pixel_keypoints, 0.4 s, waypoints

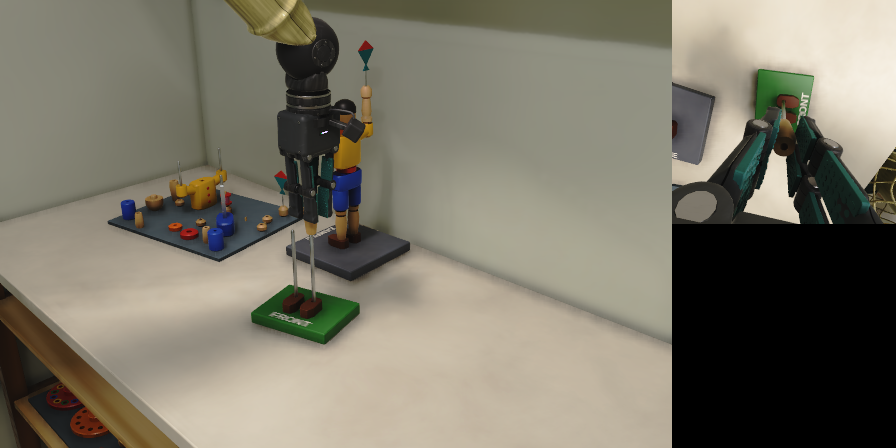R -38 -28 1078, 0 92 39, -65 30 -69, 18. Base. Camera 598, -3 -92 -39

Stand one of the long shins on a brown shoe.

R472367504480478501467486507 B500500500
